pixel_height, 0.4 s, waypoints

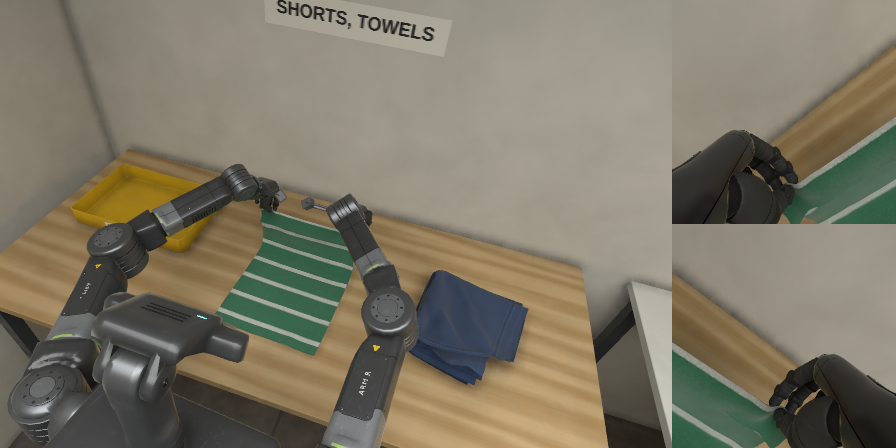R 99 843 854, 4 99 10, 32 -10 94, 0, tips 16 48 121, 26 58 125, 4 59 125, -13 53 122, -27 55 109. L -129 844 932, 4 99 10, -33 11 -94, 0, tips 16 -47 121, 25 -59 126, 4 -57 125, -12 -51 122, -28 -54 109. Base. Camera 1010, 5 69 72, 100 -8 0

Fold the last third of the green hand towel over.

R348232159499500500500t504527484i494480491m500489495r500500500l500500500 L270209158500500501500t505472483i495521491m501511495r500500500l500500500 B500500500
